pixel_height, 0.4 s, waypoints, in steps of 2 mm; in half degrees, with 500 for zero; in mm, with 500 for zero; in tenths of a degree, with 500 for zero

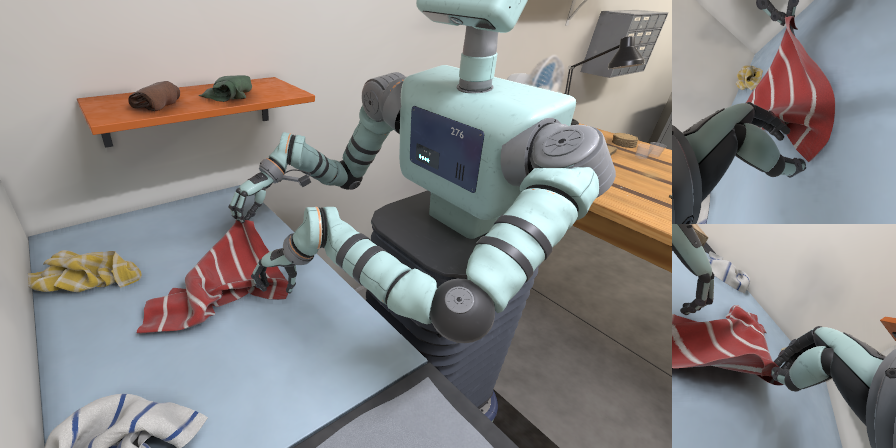R -200 508 818, -26 94 -23, -70 -35 -63, 0, tips 14 35 102, 18 48 104, 4 49 104. L -106 578 659, -1 100 0, 97 1 -23, 40, tips 13 -13 105, 18 -66 106, 4 -66 105. Base. Camera 1414, 2 53 85, 100 -3 0

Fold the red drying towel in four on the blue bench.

R244217453501500500499t500503499i500497499m500499500 L276284415500496501501t500501500i501500500m500499500
